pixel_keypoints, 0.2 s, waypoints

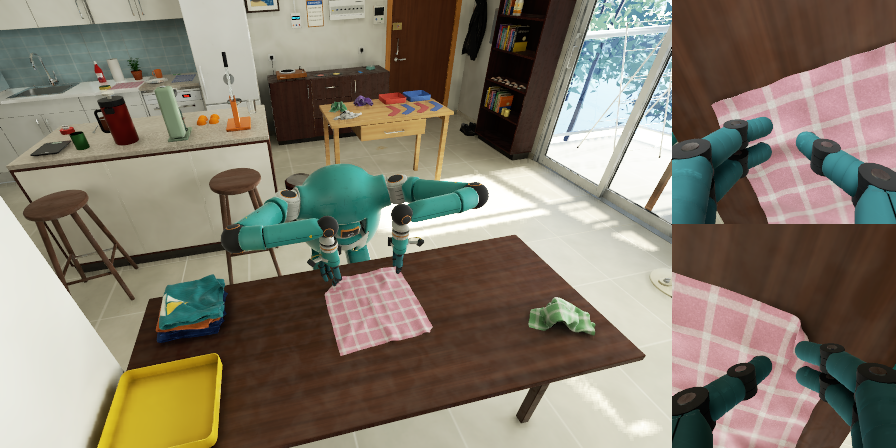R -17 200 1240, 5 82 58, -57 -45 69, 18, tips 0 -18 145, 12 17 146, -12 17 146. L 231 159 1278, 5 81 58, -12 58 -80, 18, tips 0 18 145, 12 -17 147, -12 -17 146. Base. Camera 959, -5 -82 -58

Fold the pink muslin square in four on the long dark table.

R491544497497587497490578497t500500500i500500500m500501500 L563524498562569494561556501t500500500i500500500m500500500 B500500500
